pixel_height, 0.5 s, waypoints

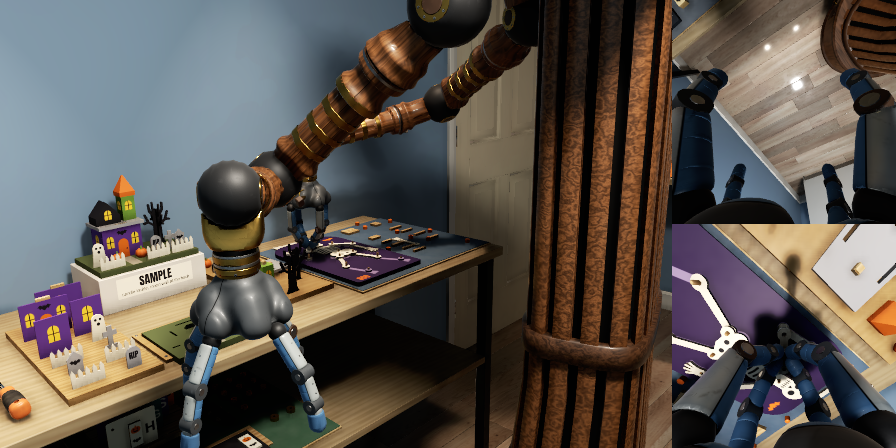R -97 495 1668, 0 100 0, -60 0 80, 7, tips 0 -13 178, 14 2 178, 2 14 178, -13 -3 178. L -136 432 729, 0 100 0, 53 0 85, 195, tips 0 110 179, 110 0 179, 0 -110 179, -110 0 179. Base. Camera 559, -1 26 97, 100 4 0

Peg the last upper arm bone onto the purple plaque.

R309245051499496500493t500506497i490498494m498489494r510503494 L248396126500500500500 B500500500
